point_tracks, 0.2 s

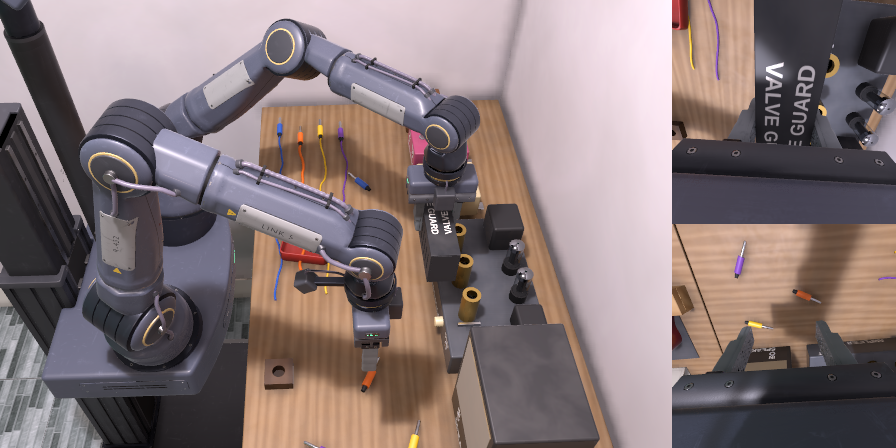R 46 173 967, 1 66 75, -4 -75 66, 70. L 175 -4 1148, 1 66 75, 100 -3 2, 49. Base. Camera 1050, -1 -66 -75
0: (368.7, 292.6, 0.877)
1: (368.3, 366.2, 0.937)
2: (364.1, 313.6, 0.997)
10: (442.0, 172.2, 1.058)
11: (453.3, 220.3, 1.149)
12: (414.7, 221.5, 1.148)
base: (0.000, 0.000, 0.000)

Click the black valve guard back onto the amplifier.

0: (356.0, 309.0, 0.857)
1: (356.2, 383.5, 0.917)
2: (352.7, 328.9, 0.976)
10: (464.3, 182.1, 1.045)
11: (471.6, 230.1, 1.136)
12: (438.3, 231.3, 1.135)
